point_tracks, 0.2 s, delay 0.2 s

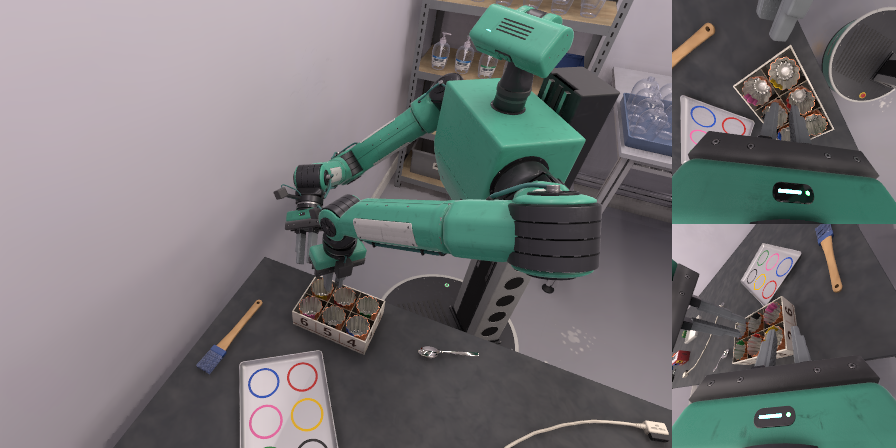R -74 84 999, -5 97 -25, -81 10 57, 22. L -6 133 926, -10 70 71, 92 -21 33, 17. Camera 1708, 2 -73 -69
0: (307.8, 210.3, 1.029)
1: (311.0, 257.3, 0.988)
2: (297.8, 258.2, 1.011)
10: (337.5, 247.1, 0.841)
11: (339.7, 280.0, 0.932)
12: (324.6, 284.2, 0.920)

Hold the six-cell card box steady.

0: (309.6, 214.6, 1.031)
1: (313.0, 261.9, 0.992)
2: (300.2, 262.6, 1.017)
10: (334.2, 251.4, 0.858)
11: (340.0, 285.0, 0.945)
12: (324.7, 289.0, 0.936)
